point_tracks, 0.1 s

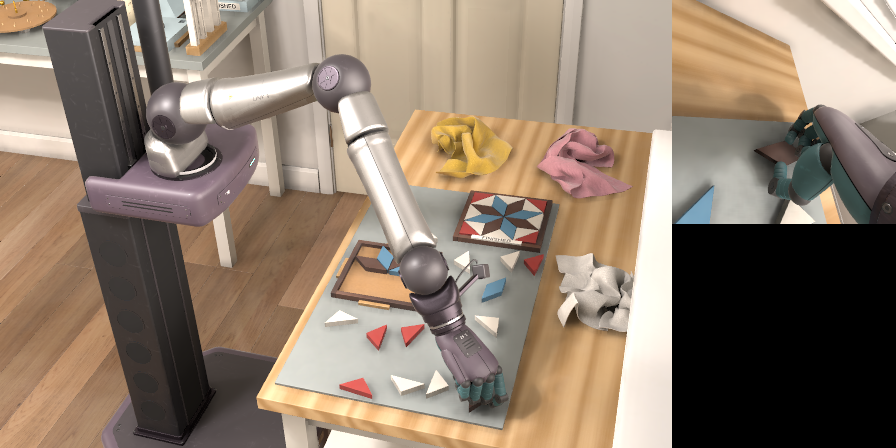R 233 285 1514, 6 82 57, 60 43 -67, 15, tips 17 25 106, 17 67 108, 6 44 69, -9 40 61, -21 39 55. Base. Camera 1123, -7 -82 -57
0: (478.9, 342.3, 1.445)
1: (469.6, 390.9, 1.525)
2: (484.7, 402.7, 1.502)
3: (0.017, 0.025, 0.106)
4: (0.017, 0.067, 0.108)
5: (0.006, 0.044, 0.069)
6: (-0.009, 0.040, 0.061)
7: (-0.021, 0.039, 0.055)
base: (0.000, 0.000, 0.000)

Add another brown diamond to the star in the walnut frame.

0: (478.9, 342.4, 1.445)
1: (470.4, 391.5, 1.524)
2: (484.0, 402.1, 1.503)
3: (0.017, 0.027, 0.106)
4: (0.017, 0.064, 0.107)
5: (0.006, 0.044, 0.067)
6: (-0.010, 0.041, 0.059)
7: (-0.021, 0.040, 0.053)
